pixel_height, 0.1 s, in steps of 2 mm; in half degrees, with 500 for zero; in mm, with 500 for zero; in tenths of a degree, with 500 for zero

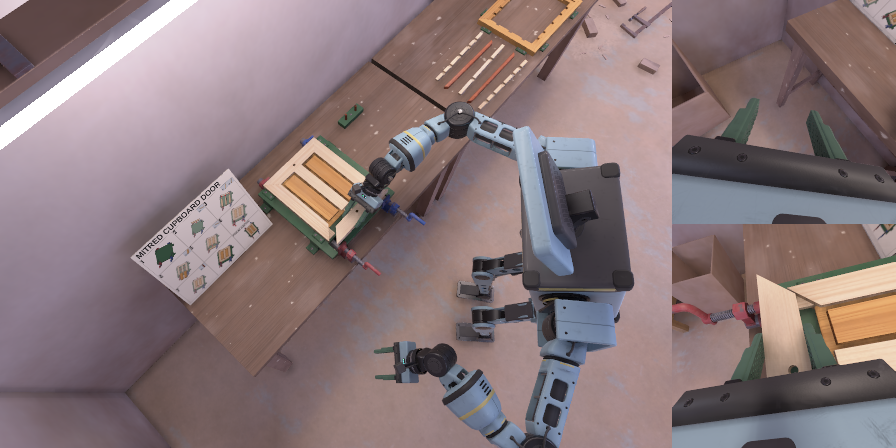R 10 1414 573, -50 67 -55, -75 -1 67, 48. L 86 1355 81, -74 67 -1, -2 0 100, 62. Base. Camera 2360, -3 93 37, 100 3 0

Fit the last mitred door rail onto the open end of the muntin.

R351219470500500500489 L378363502 B500500500
